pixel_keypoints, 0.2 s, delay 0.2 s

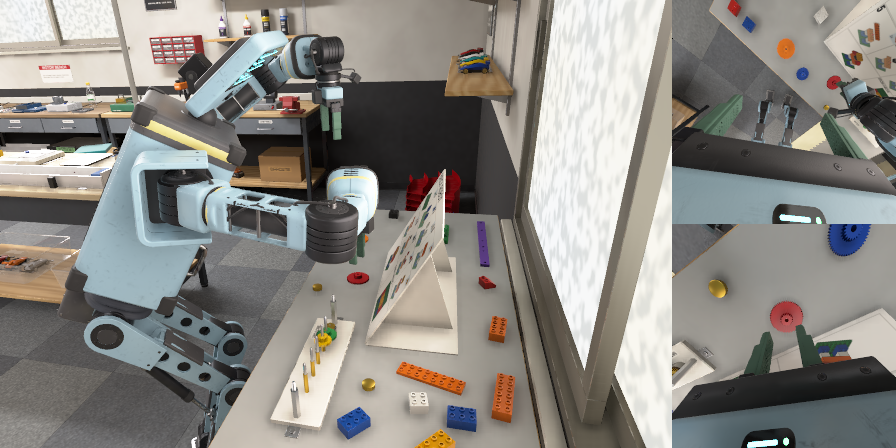R 54 83 1199, 5 91 41, 48 -38 79, 33. L -14 -261 1283, 5 91 41, 28 38 -88, 110. Base. Camera 638, -5 -91 -41

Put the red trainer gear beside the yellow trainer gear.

R518497513516565512524552512 L492293500 B500500500
